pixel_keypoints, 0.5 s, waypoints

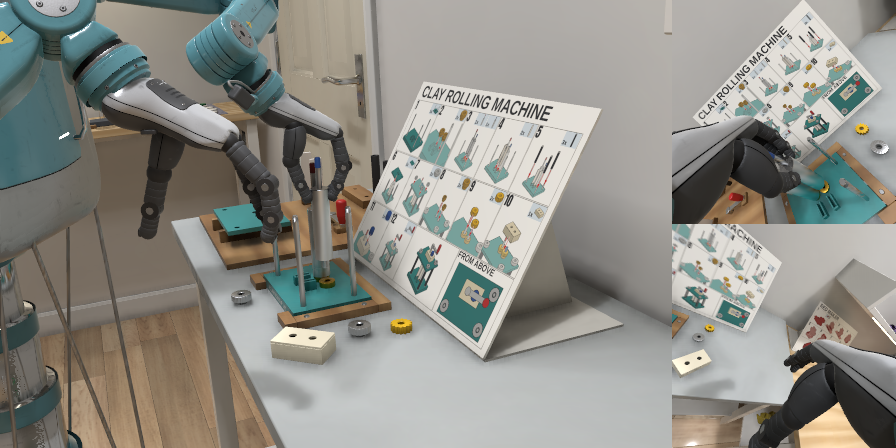R -116 1 648, 7 95 29, 98 -2 -19, 96, tips 15 -12 123, 21 106 124, 4 106 125. L -24 -44 962, 7 95 29, -94 17 -30, 16, tips 15 -31 124, 25 -63 125, 7 -63 125. Base. Camera 393, -8 -95 -29

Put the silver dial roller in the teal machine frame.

R355301500 L474324502475458504489455499t504474490i497512495m499512494
